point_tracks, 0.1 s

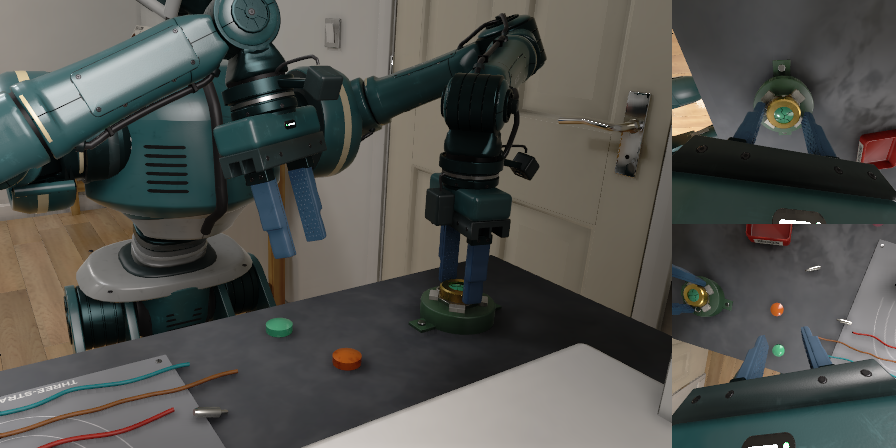R -36 12 593, 25 96 16, -49 26 -83, 47. L 146 69 714, -2 95 31, 27 31 -91, 52. Base. Camera 336, 3 -95 -32
0: (265.1, 115.0, 0.574)
1: (315.4, 226.3, 0.620)
2: (278.7, 245.5, 0.565)
10: (468.1, 182.3, 0.676)
11: (473.6, 293.7, 0.681)
12: (445.4, 269.5, 0.747)
base: (0.000, 0.000, 0.000)

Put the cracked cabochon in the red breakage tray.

0: (265.3, 115.4, 0.574)
1: (315.5, 226.6, 0.621)
2: (278.8, 245.9, 0.565)
10: (468.4, 182.2, 0.677)
11: (472.3, 293.7, 0.680)
12: (447.3, 269.3, 0.747)
